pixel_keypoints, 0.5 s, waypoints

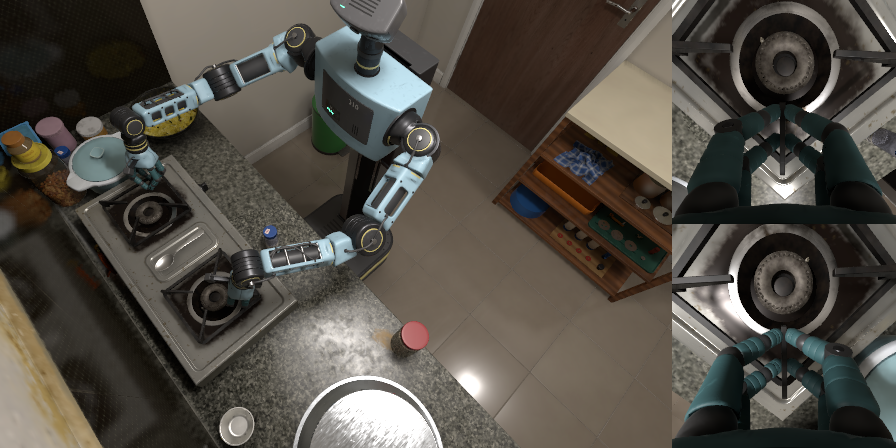R -583 -131 1191, -9 65 75, -99 -10 -3, 0, tips 19 -7 130, 19 8 130, -19 8 128, -19 -8 128. L -271 192 1052, -31 42 85, 2 -89 45, 0, tips 19 6 130, 19 -9 131, -19 -9 131, -19 6 130. Base. Camera 2038, 7 -45 -89

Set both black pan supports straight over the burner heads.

R309394516321442509315440509t500528481i500459462m500466474r500533475 L414585511405597507404608507t500472480i500542462m500542463r500461466
